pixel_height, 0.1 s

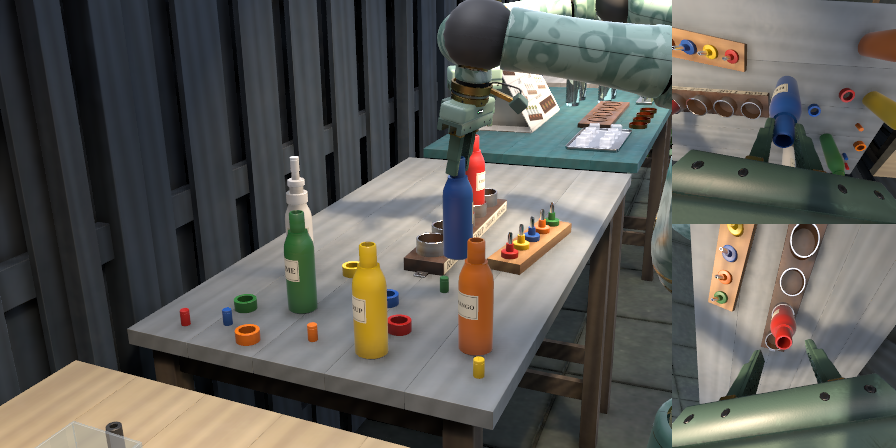R 286 348 1679, 0 100 8, -100 0 -2, 58. L 197 352 1316, -14 98 12, -61 1 -79, 27. Base. Camera 593, -2 32 95, 100 5 0

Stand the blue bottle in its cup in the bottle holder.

R472119246505500501500 L447153252501535500473 B500500500
